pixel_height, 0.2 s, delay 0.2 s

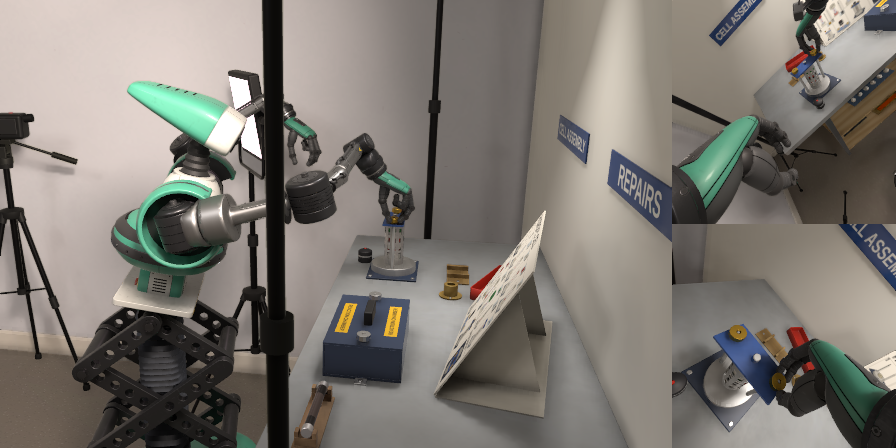R 164 458 1661, 1 100 0, 99 -1 16, 17, tips 8 30 123, 23 65 126, 6 59 123, -10 43 56, -22 42 51. L -101 367 1986, -1 100 0, -94 -1 33, 34, tips 15 -23 124, 24 -71 125, 6 -71 125, -10 -40 66, -22 -39 60. Base. Camera 629, 0 28 96, 100 -1 0

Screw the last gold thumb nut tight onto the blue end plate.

R393207198500500500510t503493500i500506500m500507500r500499501l501499501 L301160262500500500499t500500500m500501499r500500500l500500500
